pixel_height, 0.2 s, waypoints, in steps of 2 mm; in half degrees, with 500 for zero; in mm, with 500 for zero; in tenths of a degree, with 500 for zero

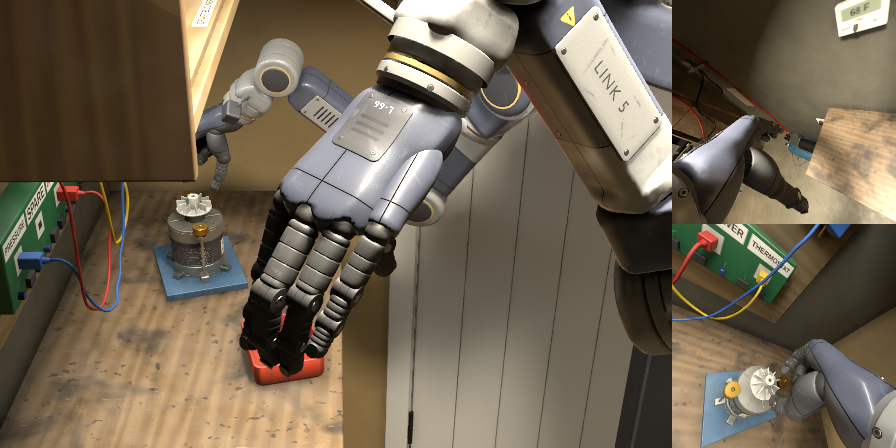R -217 650 1329, -10 99 4, -94 -11 33, 21, tips 15 21 124, 15 72 126, 6 43 74, -10 40 66, -22 39 60. L -7 326 496, -8 100 6, 66 1 75, 96, tips 15 12 123, 21 -106 124, 4 -106 125, -13 -107 122, -28 -104 102. Base. Camera 1678, 0 48 88, 100 0 0

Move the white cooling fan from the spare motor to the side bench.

R192177513498500494501t500500500i500500500m500500501r500500500l500500501 L325295676 B500500500
